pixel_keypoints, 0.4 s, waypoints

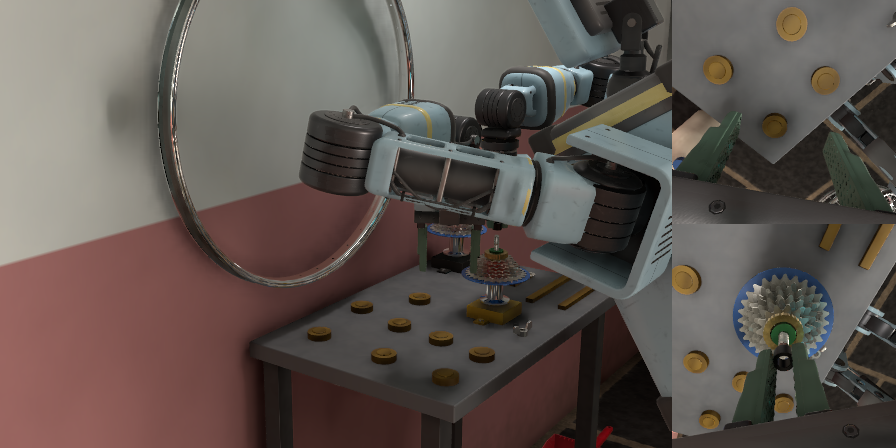R 298 -6 1666, 2 97 25, 100 -1 -4, 15. L 182 65 1464, 1 96 27, 99 3 -13, 70. Base. Camera 620, -1 -97 -26

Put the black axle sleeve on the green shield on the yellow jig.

R661407501652501501667501502 L612451500 B500500500
